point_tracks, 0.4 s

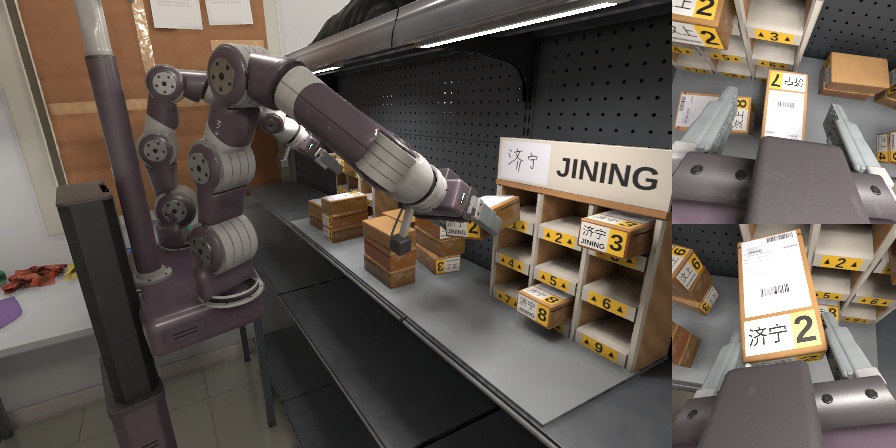R 224 -1 640, 71 36 60, 62 7 -78, 73. L -14 -175 1156, 71 50 50, 40 29 -87, 91. Base. Camera 423, -6 -95 -31
0: (428.6, 193.1, 0.568)
1: (445.6, 220.8, 0.676)
2: (495.7, 224.4, 0.603)
10: (300.5, 140.8, 1.097)
11: (338.0, 168.0, 1.108)
12: (323.5, 162.3, 1.204)
base: (0.000, 0.000, 0.000)

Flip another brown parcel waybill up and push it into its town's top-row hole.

0: (455.8, 195.9, 0.532)
1: (481.5, 222.4, 0.630)
2: (528.2, 239.1, 0.552)
10: (302.1, 156.1, 1.094)
11: (333.9, 189.8, 1.105)
12: (318.3, 183.3, 1.200)
